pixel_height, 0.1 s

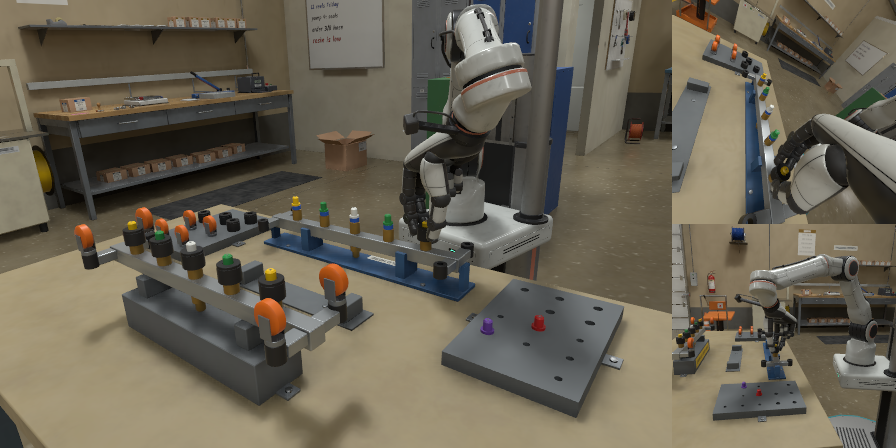R 147 294 790, -2 100 0, -29 0 96, 23, tips 21 45 176, 34 88 178, 9 89 177, -14 61 80, -31 60 72. Base. Camera 402, -2 33 94, 100 5 0

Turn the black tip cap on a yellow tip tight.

R424228107500554498485t503511497i499493498m500496498r500500500l501500500 B500500500
